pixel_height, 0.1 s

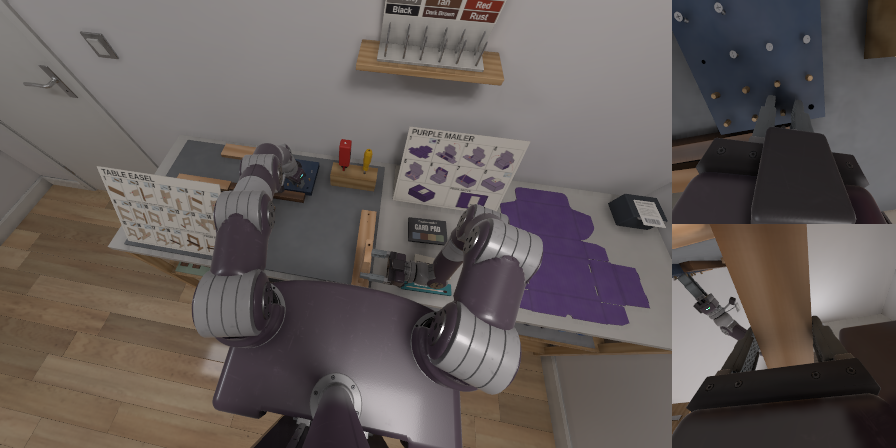R 94 787 273, -98 -2 18, -18 0 -98, 70. L -159 873 656, 12 97 21, 86 1 -51, 25. Base. Head 10 62. Camera 927, 0 88 47, 100 0 0

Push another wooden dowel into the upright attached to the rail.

R364263139500500500490 L297182053 B500500500 E501500
